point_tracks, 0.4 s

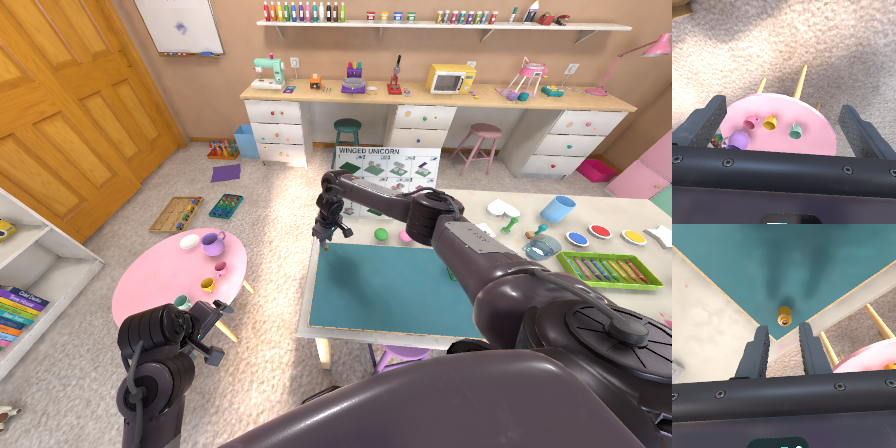R -38 65 842, -10 61 79, -62 58 -52, 28. L -302 259 538, -7 44 89, -54 73 -41, 110. Base. Head -22 48. Camera 732, 0 -67 -75
0: (327.1, 220.6, 0.748)
1: (329.1, 236.3, 0.855)
2: (320.7, 244.3, 0.829)
10: (182.9, 330.2, 0.431)
11: (187.5, 357.5, 0.512)
12: (229.4, 307.0, 0.565)
base: (0.000, 0.000, 0.000)
head: (-0.386, 0.838)

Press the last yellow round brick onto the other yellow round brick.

0: (327.3, 226.9, 0.769)
1: (329.2, 241.4, 0.876)
2: (321.1, 249.4, 0.851)
10: (183.0, 330.1, 0.431)
11: (187.5, 357.5, 0.512)
12: (229.4, 307.0, 0.565)
head: (-0.388, 0.839)
